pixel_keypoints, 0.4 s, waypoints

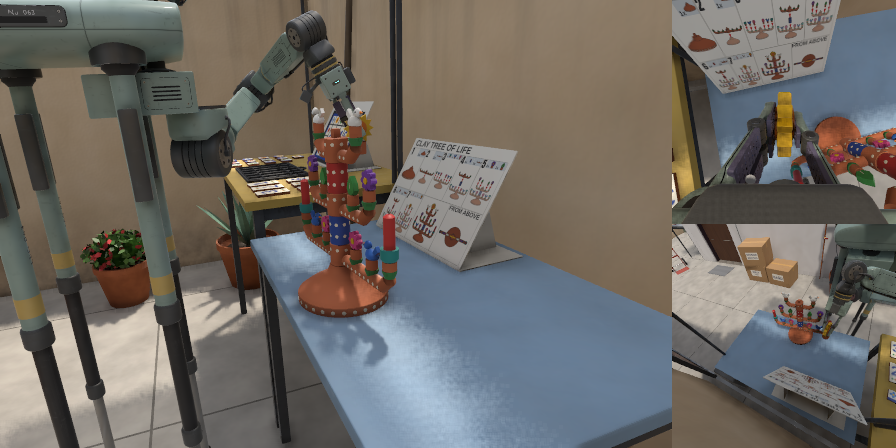R 52 -227 1025, 48 82 31, 15 27 -95, 19. Base. Camera 408, -5 -96 -29

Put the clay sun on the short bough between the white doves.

R495256442521331416517332424 B500500500
